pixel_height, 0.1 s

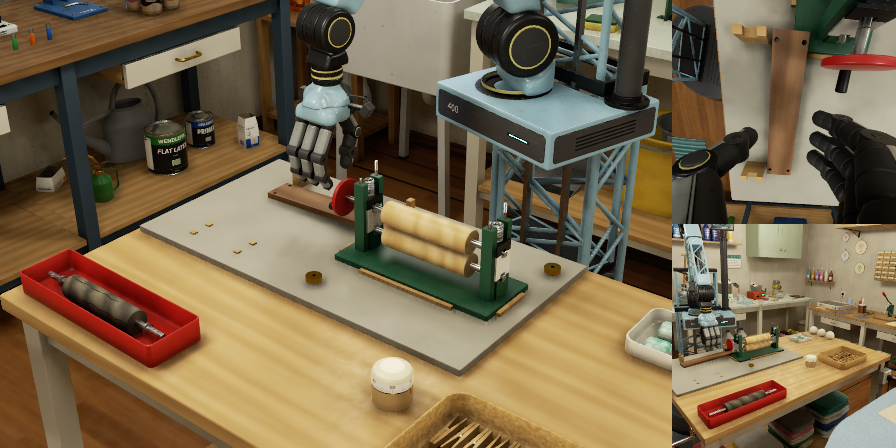R -30 819 1773, 1 100 0, -63 0 -77, 70, tips 0 -48 176, 30 45 178, 0 45 178, -30 45 178. Base. Camera 936, -1 47 88, 100 2 0

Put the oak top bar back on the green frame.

R330183079500503501501t500500500i500499500m500500500r500500500 B500500500
